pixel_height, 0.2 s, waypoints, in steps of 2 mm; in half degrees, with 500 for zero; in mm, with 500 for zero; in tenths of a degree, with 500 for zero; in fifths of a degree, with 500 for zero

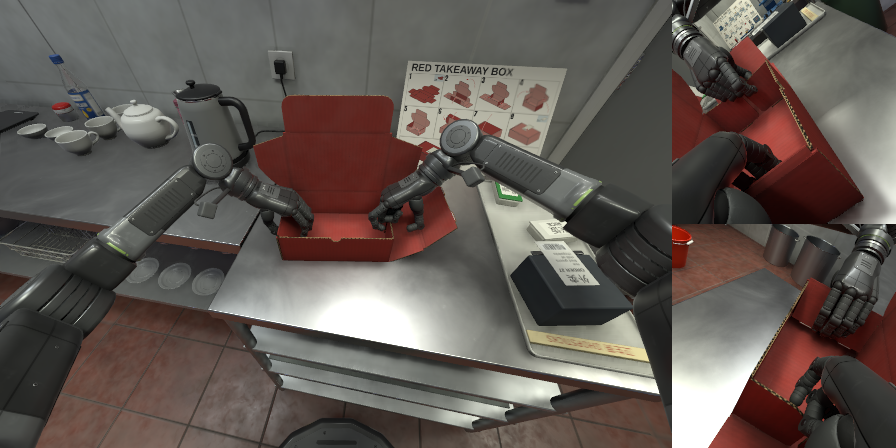R 133 428 378, -1 97 -24, -100 -1 0, 30, tips 16 16 107, 16 78 107, 7 43 74, -10 40 66, -23 38 60. L -105 449 394, 16 99 0, -99 16 3, 40, tips 15 -21 124, 21 -74 125, 4 -76 125, -12 -73 121, -28 -75 110. Base. Head 0 38. Camera 1275, 0 73 69, 100 0 0

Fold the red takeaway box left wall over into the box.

R394234419497500498501t500500500i500500500m500500501r499500500l500500501 L290233411500500502491t500495499i500506499m500503499r500505500l500504500
